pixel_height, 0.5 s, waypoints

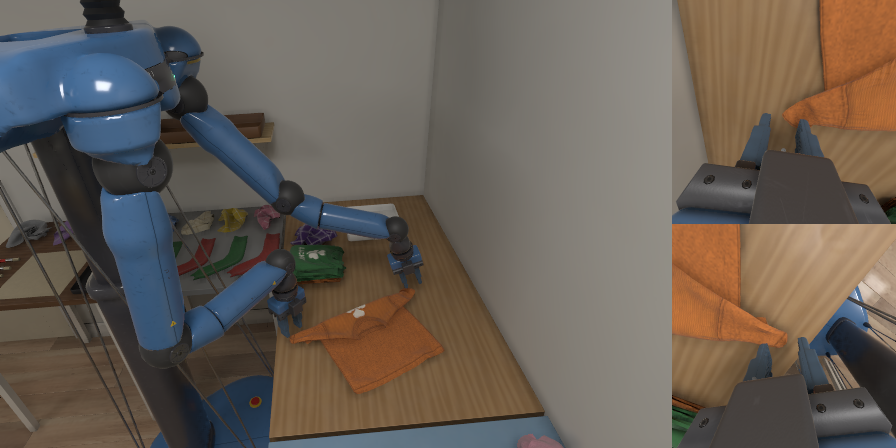R -164 822 785, 2 100 -1, -68 0 -73, 36. L 204 820 964, 28 95 11, -95 29 -9, 34. Camera 895, -2 53 85, 100 5 0

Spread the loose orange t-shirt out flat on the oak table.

R304325072498449496500 L406286074505551511500
